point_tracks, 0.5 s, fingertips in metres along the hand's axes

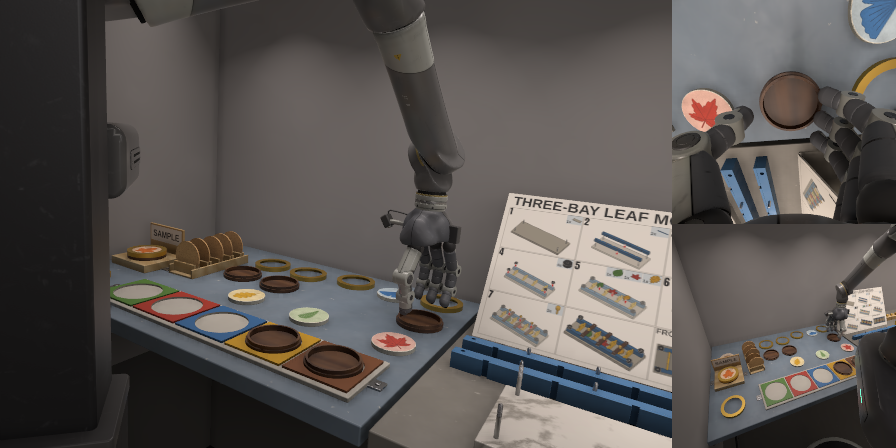R 163 143 918, -8 98 18, 65 -8 75, 72, tips 0 -49 176, 30 47 178, 0 46 178, -30 46 178. Base. Camera 358, 7 -98 -19
0: (425.7, 236.1, 0.897)
1: (406.0, 301.1, 0.884)
2: (430.5, 291.6, 0.953)
3 thumb: (0.000, -0.049, 0.176)
4 index: (0.030, 0.047, 0.178)
5 middle: (0.000, 0.046, 0.178)
6 ring: (-0.030, 0.046, 0.178)
base: (0.000, 0.000, 0.000)

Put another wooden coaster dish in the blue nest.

0: (426.5, 243.1, 0.905)
1: (408.0, 308.0, 0.892)
2: (431.0, 297.3, 0.963)
4 index: (0.030, 0.046, 0.179)
5 middle: (0.000, 0.047, 0.178)
6 ring: (-0.030, 0.046, 0.177)
